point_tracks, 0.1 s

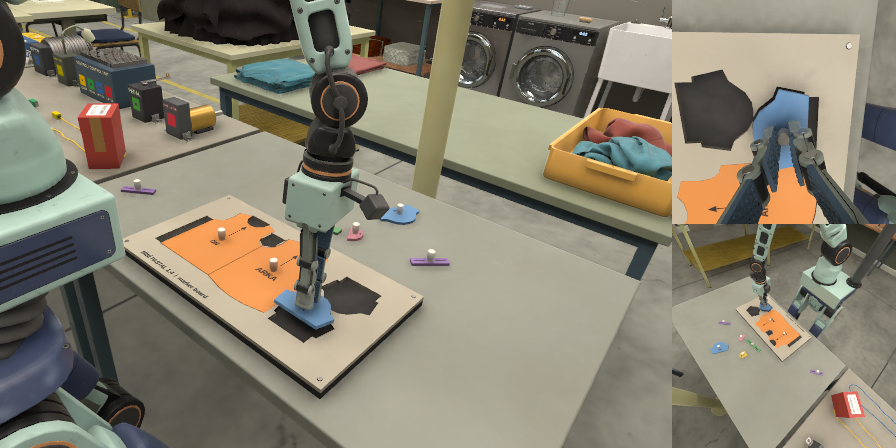R -38 97 704, -14 89 43, -40 34 -85, 12. Base. Camera 498, 7 -85 -52
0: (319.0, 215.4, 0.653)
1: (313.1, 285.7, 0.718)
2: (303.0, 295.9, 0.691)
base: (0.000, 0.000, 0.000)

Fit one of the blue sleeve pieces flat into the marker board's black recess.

0: (318.9, 217.3, 0.654)
1: (311.2, 289.1, 0.714)
2: (304.9, 295.6, 0.697)
